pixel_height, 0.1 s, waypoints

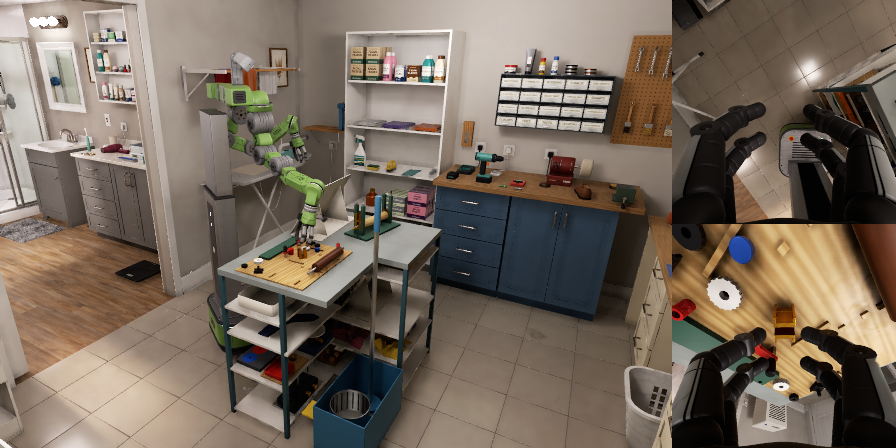R -151 803 1902, -24 97 -9, 33 0 -94, 35, tips 19 -26 147, 18 26 147, -18 26 146, -18 -26 147. L -222 630 2881, 23 97 12, 47 0 -88, 38, tips 18 27 147, 18 -27 147, -18 -28 147, -18 27 147. Base. Camera 896, 0 35 94, 100 -1 0

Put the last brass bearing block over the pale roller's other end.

R301241088501499499501t500499500i500500500m500499500r500500500 L301158266501500500499t500500500i500501500m500500500r500500500 B500500500
